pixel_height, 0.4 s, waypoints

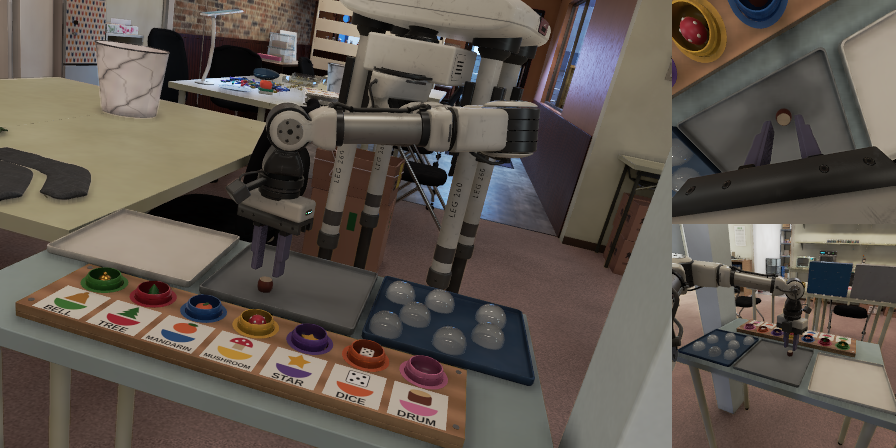R -47 362 816, 0 100 0, -89 0 45, 30. Base. Camera 411, 6 32 95, 98 -17 0

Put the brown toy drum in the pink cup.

R266274031500500500496 B500500500
